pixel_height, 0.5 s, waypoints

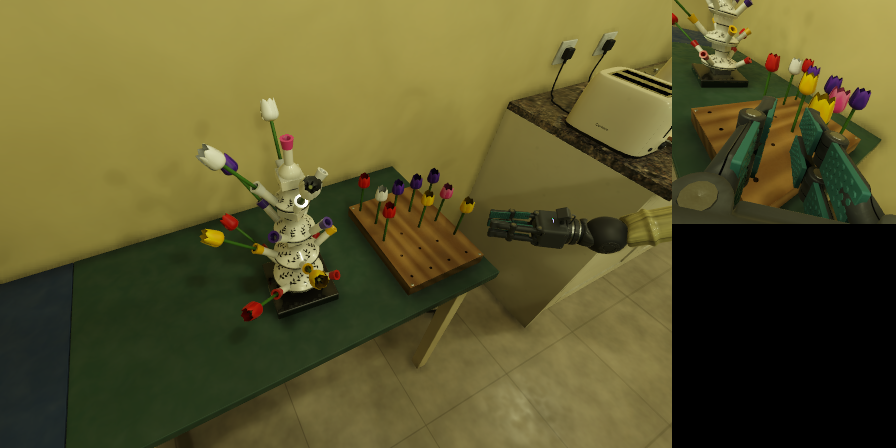R 424 589 575, -94 16 29, 30 2 96, 26. Base. Camera 706, 2 72 69, 100 -3 0

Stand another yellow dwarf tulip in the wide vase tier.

R479222069502511495500 B500500500
